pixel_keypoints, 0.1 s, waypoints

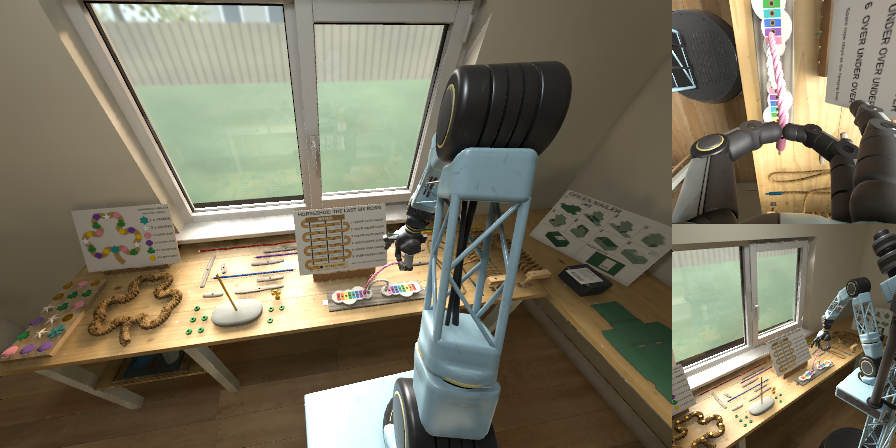R 259 158 913, -8 77 63, -6 -64 77, 0, tips 0 -15 158, 30 94 176, 0 8 161, -30 94 176. Base. Camera 905, 0 -76 -65

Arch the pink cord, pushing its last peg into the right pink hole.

R582541525563567522562561521t500517489i500500501m500474482r500501500 B500500500
